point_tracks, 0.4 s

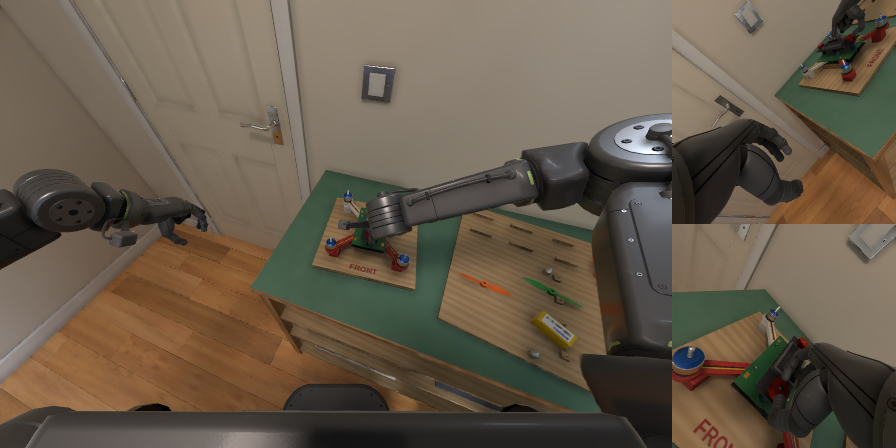R 93 29 584, -1 65 76, 17 -74 65, 10, tips 14 24 90, 18 54 92, 5 38 53, -8 35 48, -18 34 43. L -315 21 491, 0 64 77, -50 67 -56, 32, tips 13 -17 104, 20 -62 105, 5 -62 105, -8 -34 55, -18 -32 50. Base. Head 0 50. Camera 562, 0 -64 -77
0: (377.7, 200.3, 0.493)
1: (370.2, 238.5, 0.574)
2: (371.0, 229.6, 0.593)
3: (0.014, 0.024, 0.090)
4: (0.018, 0.054, 0.092)
5: (0.005, 0.038, 0.053)
6: (-0.008, 0.035, 0.048)
7: (-0.018, 0.034, 0.043)
10: (157.9, 191.5, 0.398)
11: (180.5, 241.0, 0.476)
12: (201.0, 224.5, 0.505)
13: (0.013, -0.017, 0.104)
14: (0.020, -0.062, 0.105)
15: (0.005, -0.062, 0.105)
16: (-0.008, -0.034, 0.055)
17: (-0.018, -0.032, 0.050)
base: (0.000, 0.000, 0.000)
head: (0.002, 0.871)

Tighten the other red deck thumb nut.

0: (376.3, 200.6, 0.494)
1: (370.3, 239.0, 0.575)
2: (369.6, 229.1, 0.596)
3: (0.014, 0.021, 0.090)
4: (0.018, 0.056, 0.092)
6: (-0.008, 0.034, 0.048)
7: (-0.018, 0.034, 0.044)
10: (157.7, 191.4, 0.400)
11: (180.3, 240.8, 0.477)
12: (200.7, 224.4, 0.506)
14: (0.020, -0.061, 0.105)
16: (-0.008, -0.034, 0.056)
17: (-0.018, -0.032, 0.049)
